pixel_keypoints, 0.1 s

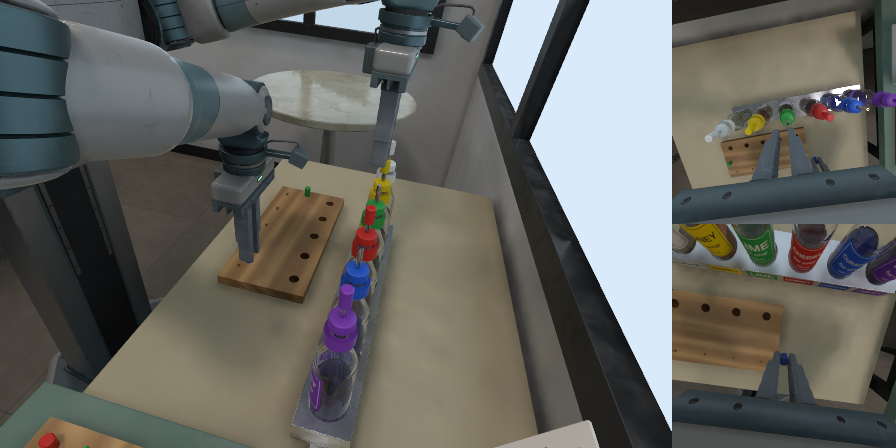R -155 47 658, -9 81 59, -24 55 -80, 15. L 71 -110 590, -10 81 58, -27 54 -79, 15. Base. Camera 559, 9 -81 -59

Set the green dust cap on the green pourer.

R438425377440518384436529399 L539270591523385581532373581 B500500500
